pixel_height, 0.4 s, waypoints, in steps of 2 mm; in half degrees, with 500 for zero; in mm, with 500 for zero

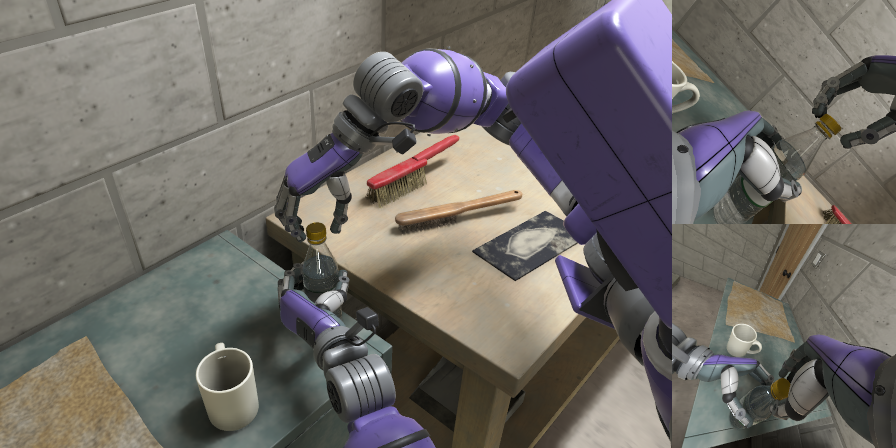R -44 482 643, -1 100 0, -98 -1 -22, 36, tips 15 21 125, 21 72 125, 4 72 125, -12 73 122. L -46 576 650, 24 11 97, 97 4 -24, 44, tips 16 -14 124, 21 -73 125, 4 -73 125, -13 -74 121. Camera 1585, -2 59 80, 100 4 0

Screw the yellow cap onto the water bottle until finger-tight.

R315228551500506500484t500509500i500491500m500491500r500491500 L319273505500500500485t501472494i500515497m501508498r500504499
